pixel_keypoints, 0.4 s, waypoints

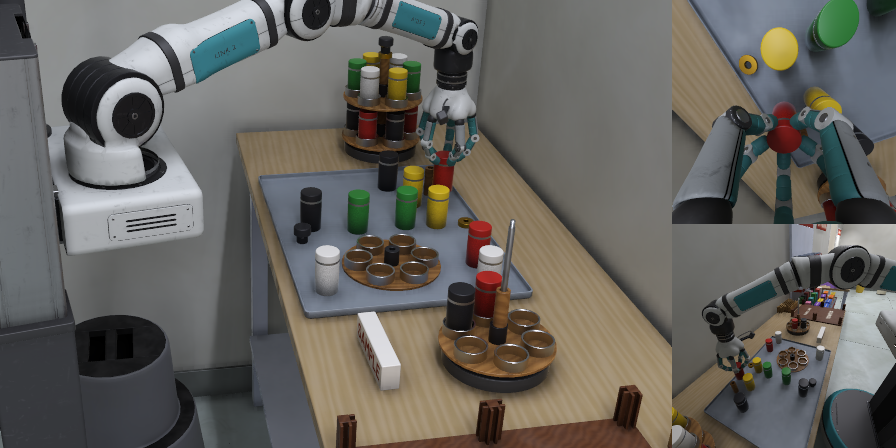R 223 -141 1935, -2 89 46, -37 -44 82, 35, tips 0 -25 146, 24 -8 145, 15 21 145, -15 21 145, -24 -8 145. Base. Camera 873, 3 -89 -46

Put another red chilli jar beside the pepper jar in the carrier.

R618256462618349466607338460t500512494i481506490m489485491r512485491l516507492 B500500500
